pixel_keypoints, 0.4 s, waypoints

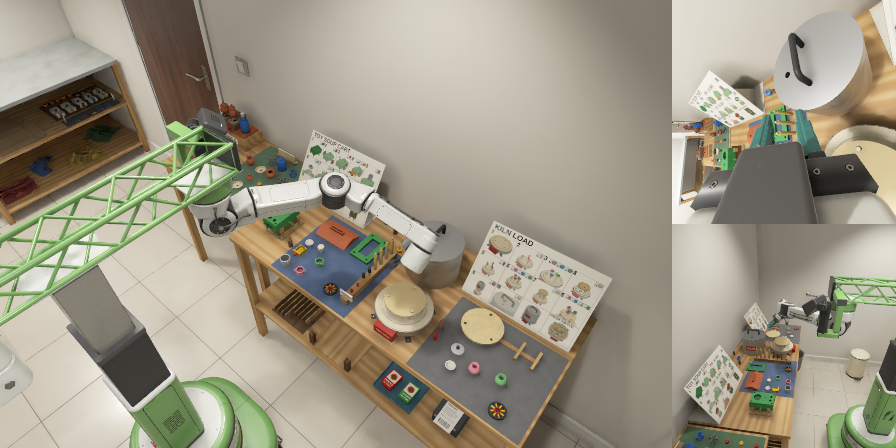R 281 71 1670, 16 -16 97, 64 77 2, 33. Base. Camera 2305, -4 -71 -71

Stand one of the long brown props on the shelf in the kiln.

R559495569550489567562502566 B500500500
